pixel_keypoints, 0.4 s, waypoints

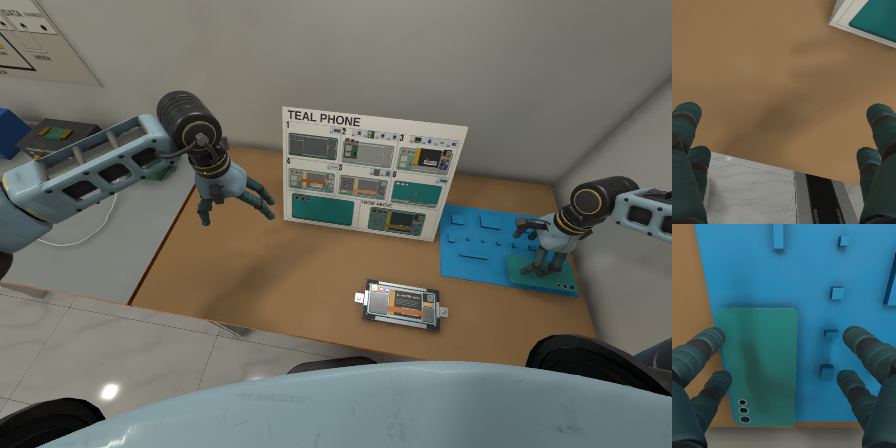R 471 70 661, 1 53 85, 17 -84 52, 83, tips 19 -49 131, 19 49 132, -19 50 131, -19 -49 131. L -206 -29 572, 0 51 86, 99 -10 6, 112, tips 19 66 131, 19 -66 131, -19 -66 131, -19 66 131. Base. Camera 664, 0 -51 -86

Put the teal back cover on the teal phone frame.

R747534505714599502704537507t500500500i500500500m500501500r500499500 L381421500 B500500500
